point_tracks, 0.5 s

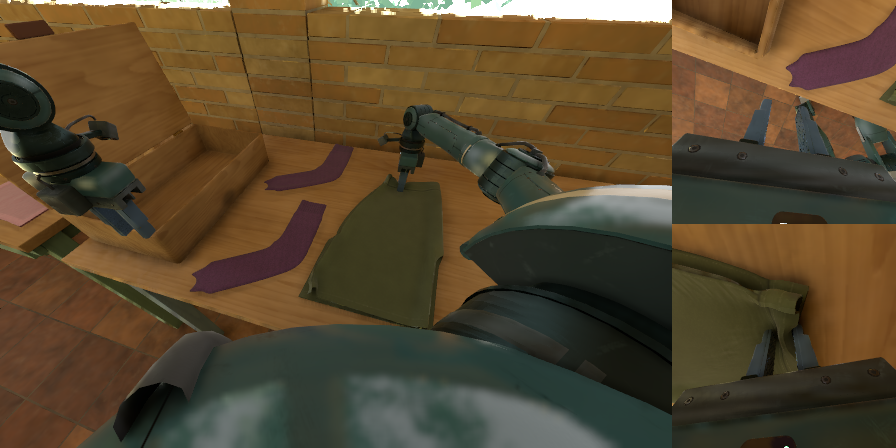R 213 -127 735, -3 75 66, 27 -63 73, 23. L -344 8 383, 0 67 74, 99 10 -9, 32. Base. Head -30 48. Camera 477, 0 -67 -74
0: (408.9, 149.0, 0.656)
1: (399.6, 187.8, 0.719)
2: (400.3, 181.1, 0.751)
10: (72.5, 167.8, 0.294)
11: (147.5, 229.2, 0.381)
12: (119.8, 226.2, 0.385)
base: (0.000, 0.000, 0.000)
head: (-0.525, 0.838)

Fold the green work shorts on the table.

0: (408.5, 151.2, 0.653)
1: (399.3, 188.7, 0.723)
2: (399.7, 184.3, 0.743)
10: (73.2, 167.7, 0.294)
11: (147.9, 229.1, 0.381)
12: (120.1, 226.0, 0.386)
